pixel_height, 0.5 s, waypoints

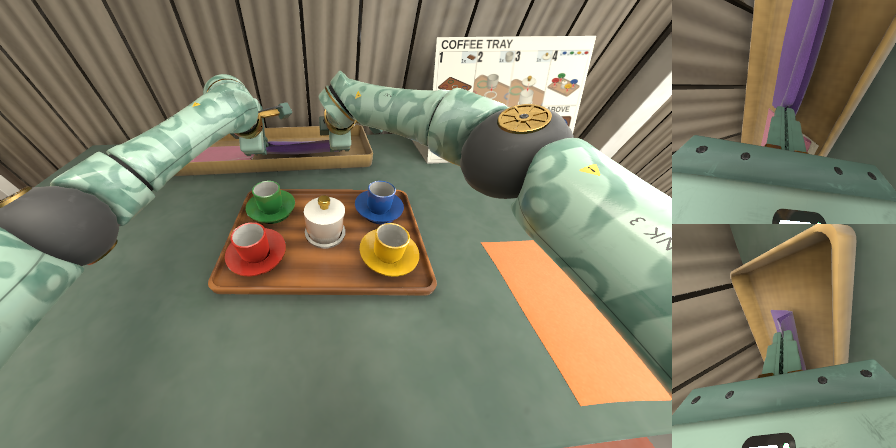R 0 283 600, -7 69 72, 7 72 -69, 2. L -197 281 581, -5 68 73, 8 73 -68, 2. Base. Head -6 46. Camera 343, 0 72 70, 100 0 0

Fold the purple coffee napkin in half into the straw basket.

R336148040477500498501 L264151041477500498501 B500500500 E500500
